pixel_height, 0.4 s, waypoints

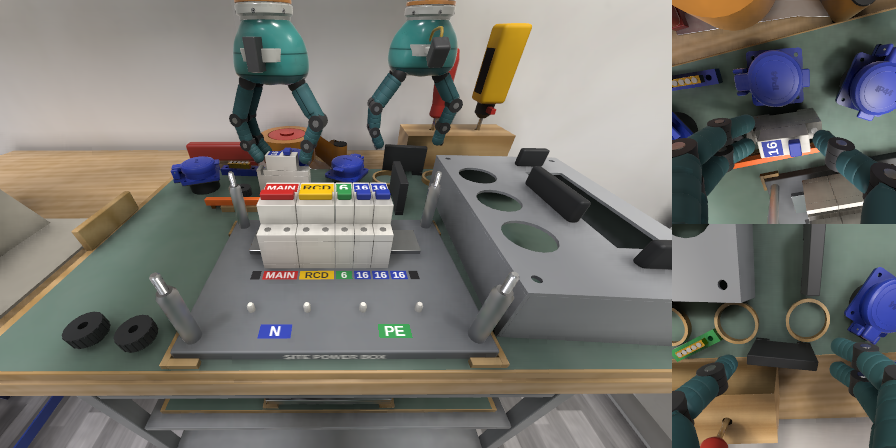R 117 134 413, 0 100 0, -100 0 -2, 81, tips 0 -50 146, 12 48 147, -12 49 147. L -76 136 353, 0 100 0, 96 0 -27, 50, tips 0 34 145, 12 -33 147, -12 -34 147. Base. Head 0 37. Camera 216, 0 60 80, 100 0 0

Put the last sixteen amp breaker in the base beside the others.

R407135082500500500501t500500500i500500500m500500500 L283153076500500500492t500496500i500504500m500505500 B500500500 E500499
